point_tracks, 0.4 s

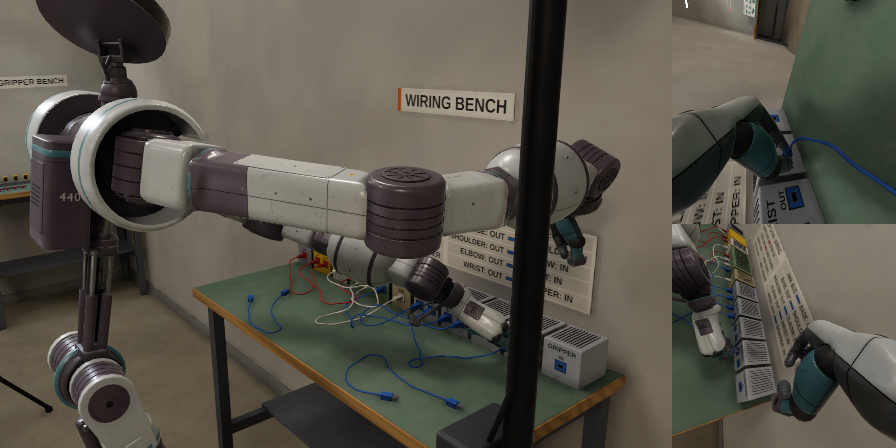R 496 79 1303, 22 94 25, 4 -27 96, 14, tips 24 34 133, 26 83 136, 9 55 93. L 404 290 1484, 59 55 58, -61 -17 78, 2, tips 21 -43 153, 24 -74 155, 9 -56 80. Base. Camera 739, -2 -96 -27
0: (562.6, 206.5, 1.272)
1: (572.2, 263.1, 1.286)
2: (566.9, 257.7, 1.319)
3: (0.024, 0.034, 0.133)
4: (0.026, 0.083, 0.136)
5: (0.009, 0.055, 0.093)
10: (480.1, 320.2, 1.414)
11: (499.0, 341.8, 1.492)
12: (506.5, 344.7, 1.475)
13: (0.021, -0.043, 0.153)
14: (0.024, -0.074, 0.155)
15: (0.009, -0.056, 0.080)
base: (0.000, 0.000, 0.000)

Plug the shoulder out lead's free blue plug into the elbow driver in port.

0: (562.7, 206.4, 1.273)
1: (572.3, 263.0, 1.287)
2: (567.0, 257.7, 1.319)
3: (0.024, 0.033, 0.133)
4: (0.025, 0.082, 0.135)
10: (480.8, 319.9, 1.416)
11: (499.9, 341.5, 1.494)
12: (506.9, 344.2, 1.478)
13: (0.023, -0.054, 0.150)
14: (0.026, -0.064, 0.152)
15: (0.009, -0.056, 0.079)
